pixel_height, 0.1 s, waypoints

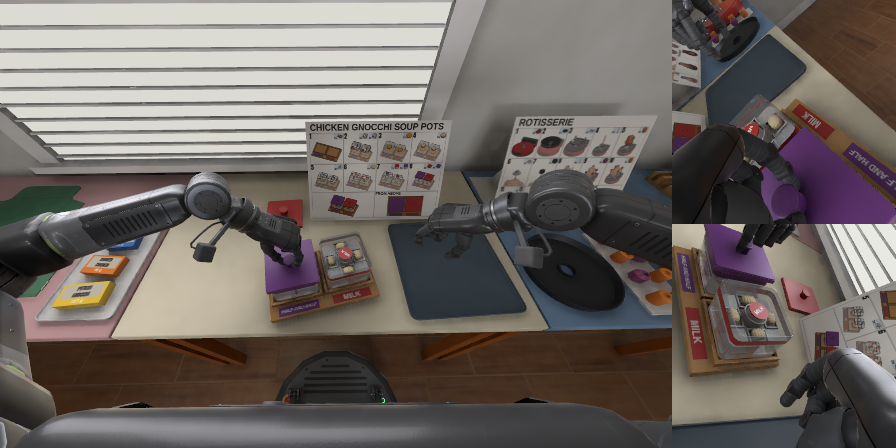R 218 425 263, 0 100 0, -87 0 49, 31, tips 15 15 125, 15 78 125, 7 44 74, -10 40 66, -21 39 60. L -112 468 259, 2 100 -2, -100 2 3, 6, tips 16 -32 123, 24 -63 125, 7 -45 63, -10 -43 56, -22 -42 51. Base. Head -1 50. Camera 586, 0 79 62, 100 0 0

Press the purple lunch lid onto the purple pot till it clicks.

R433247162501500501499t500500500i500500500m500500500r500500500l501500498 L287258124500500500494t502476490i495523490m500501501r500500500l500500500 B500499500 E499496
